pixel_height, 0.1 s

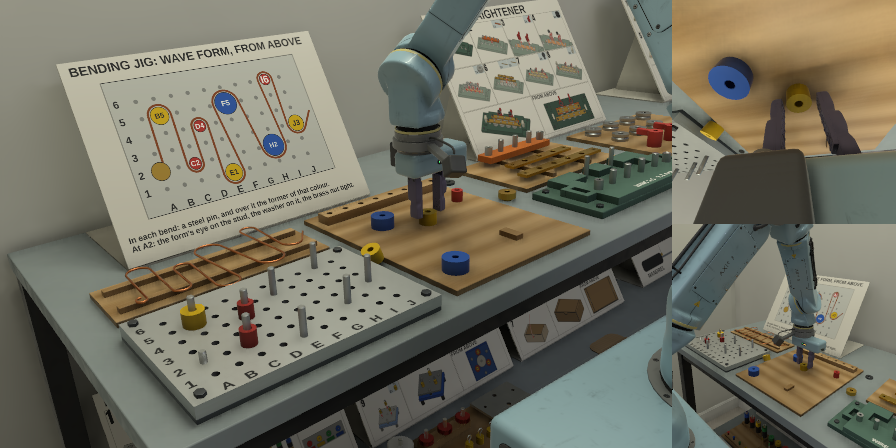R 99 333 886, 1 100 -1, 81 0 59, 33. Camera 368, -2 37 93, 100 6 0

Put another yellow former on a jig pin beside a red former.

R420213025500500500500
